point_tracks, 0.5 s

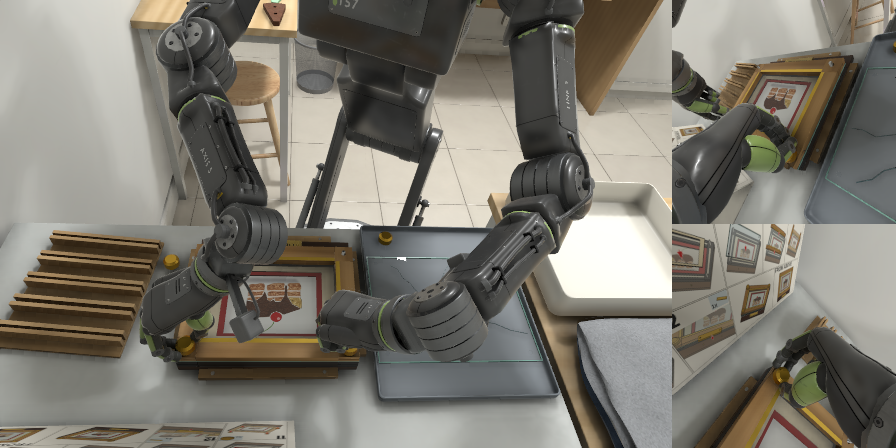R -208 167 627, -8 67 74, -97 13 -22, 13, tips 3 33 122, 26 59 125, 7 62 124, -9 40 61, -21 39 55. L 18 168 654, -9 65 75, 82 48 -31, 0, tips 29 -52 118, 23 -58 124, 6 -58 124, -10 -40 59, -21 -39 54. Base. Camera 1452, 9 -66 -75
0: (166.5, 296.5, 0.539)
1: (195.8, 342.1, 0.631)
2: (170.9, 346.8, 0.624)
3: (0.003, 0.033, 0.122)
4: (0.026, 0.059, 0.125)
5: (0.007, 0.062, 0.124)
6: (-0.009, 0.040, 0.061)
7: (-0.021, 0.039, 0.055)
10: (358.3, 295.0, 0.564)
11: (353.1, 343.8, 0.651)
12: (341.5, 336.0, 0.657)
13: (0.029, -0.052, 0.118)
14: (0.023, -0.058, 0.124)
15: (0.006, -0.058, 0.124)
16: (-0.010, -0.040, 0.059)
17: (-0.021, -0.039, 0.054)
base: (0.000, 0.000, 0.000)

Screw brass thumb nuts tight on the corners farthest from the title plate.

0: (166.7, 295.8, 0.542)
1: (190.9, 341.9, 0.633)
2: (175.8, 344.3, 0.629)
3: (0.020, 0.043, 0.121)
4: (0.024, 0.054, 0.123)
5: (0.006, 0.055, 0.122)
6: (-0.009, 0.041, 0.057)
7: (-0.021, 0.041, 0.052)
10: (359.8, 297.5, 0.561)
11: (355.2, 347.2, 0.647)
12: (343.0, 338.8, 0.654)
13: (0.018, -0.040, 0.123)
14: (0.023, -0.057, 0.124)
15: (0.006, -0.057, 0.123)
16: (-0.011, -0.042, 0.056)
17: (-0.021, -0.040, 0.052)
